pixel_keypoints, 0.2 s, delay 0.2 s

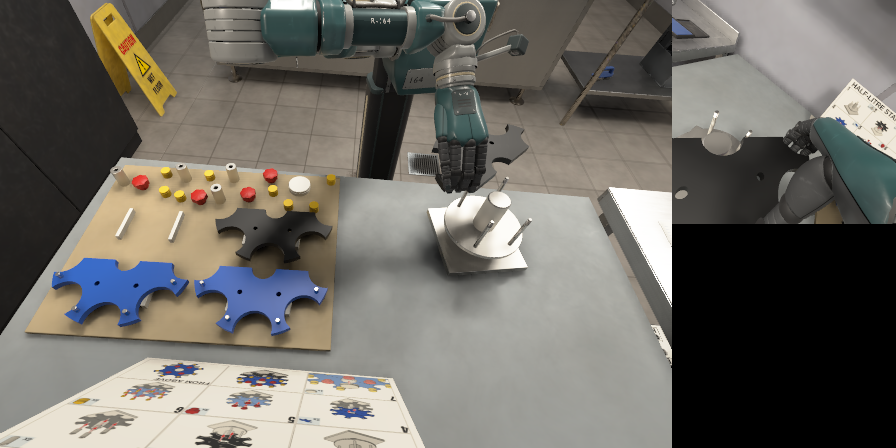R 218 -97 587, 7 68 73, 7 73 -68, 96, tips 24 -25 117, 21 92 124, 3 87 127, -15 92 122, -29 111 97. Base. Camera 611, 4 -59 -81

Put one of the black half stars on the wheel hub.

R647327570631396543621441570t490518505i506477499m501486498r497478498l501500500 B500500500
